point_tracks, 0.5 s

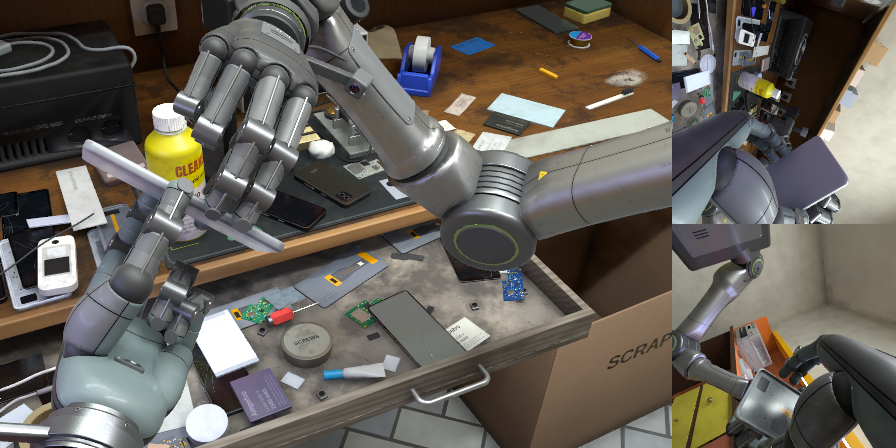R -84 -13 557, -42 89 -18, 33 -4 -95, 82, tips 18 6 148, 28 105 149, 7 106 149, -12 48 79, -25 46 71. L -120 -13 545, 41 -90 17, 32 -3 -95, 67, tips 18 -13 148, 28 -99 150, 8 -99 149, -12 -51 67, -26 -50 61. Camera 749, 2 -80 -60
0: (290.9, 65.6, 0.578)
1: (209.1, 209.2, 0.605)
2: (234.7, 201.2, 0.509)
3: (0.018, 0.006, 0.148)
4: (0.028, 0.105, 0.149)
5: (0.007, 0.106, 0.149)
6: (-0.012, 0.048, 0.079)
7: (-0.025, 0.046, 0.071)
10: (89.3, 359.8, 0.525)
11: (174.4, 201.2, 0.504)
12: (160.8, 207.8, 0.587)
13: (0.018, -0.013, 0.148)
14: (0.028, -0.099, 0.150)
15: (0.008, -0.099, 0.149)
16: (-0.012, -0.051, 0.067)
17: (-0.026, -0.050, 0.061)

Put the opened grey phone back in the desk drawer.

0: (291.3, 66.4, 0.580)
1: (210.7, 209.3, 0.602)
2: (233.8, 202.2, 0.515)
3: (0.018, 0.010, 0.148)
4: (0.028, 0.098, 0.149)
5: (0.007, 0.099, 0.149)
10: (89.2, 359.6, 0.525)
11: (173.0, 201.7, 0.511)
12: (161.7, 207.1, 0.580)
13: (0.022, -0.058, 0.137)
14: (0.027, -0.076, 0.147)
15: (0.007, -0.076, 0.143)
16: (-0.012, -0.051, 0.066)
